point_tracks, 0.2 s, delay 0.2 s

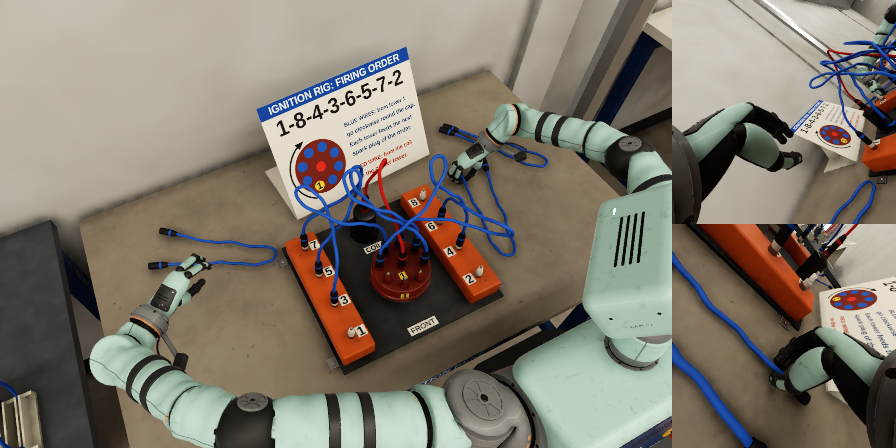R 341 -121 1330, 2 55 83, -96 25 -14, 12, tips 13 28 103, 19 52 105, 5 54 104. L -250 94 928, 32 -21 93, -27 91 30, 22, tips 13 -22 105, 20 -57 105, 5 -57 105. Base. Camera 1052, -3 -56 -83
0: (471.5, 147.6, 1.230)
1: (467.8, 176.5, 1.333)
2: (456.8, 179.4, 1.328)
3: (0.013, 0.028, 0.103)
4: (0.019, 0.052, 0.105)
5: (0.005, 0.054, 0.104)
10: (159.7, 295.5, 0.817)
11: (198.8, 283.5, 0.934)
12: (203.2, 263.5, 0.921)
13: (0.013, -0.022, 0.105)
14: (0.020, -0.057, 0.105)
15: (0.005, -0.057, 0.105)
base: (0.000, 0.000, 0.000)

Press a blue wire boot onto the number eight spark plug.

0: (471.2, 148.3, 1.232)
1: (465.8, 177.6, 1.334)
2: (458.2, 179.6, 1.331)
3: (0.014, 0.035, 0.101)
4: (0.020, 0.049, 0.104)
5: (0.005, 0.051, 0.103)
10: (159.5, 295.2, 0.817)
11: (198.6, 283.3, 0.935)
12: (203.0, 263.3, 0.922)
14: (0.020, -0.057, 0.106)
